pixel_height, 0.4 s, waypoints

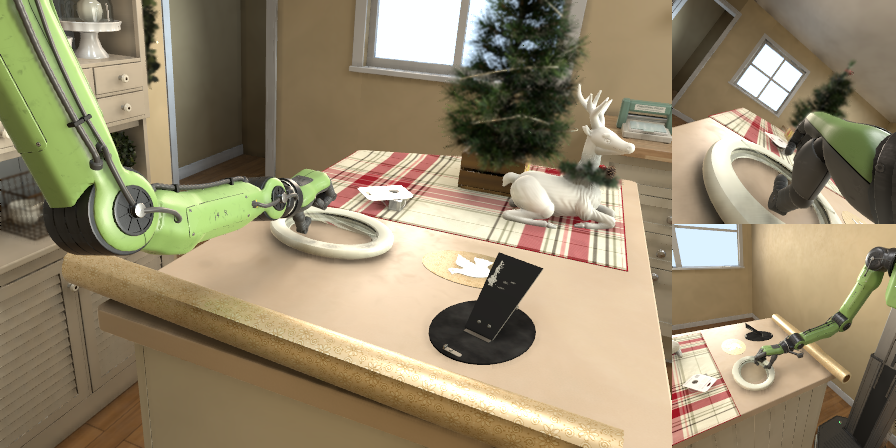R -16 391 985, 30 79 54, 39 -61 69, 20, tips 17 20 106, 17 66 107, 6 44 73, -10 40 65. Camera 443, 2 39 92, 100 -5 0

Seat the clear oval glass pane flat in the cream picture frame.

R317213048473510516496t500503499i500500500m500500501r500500501
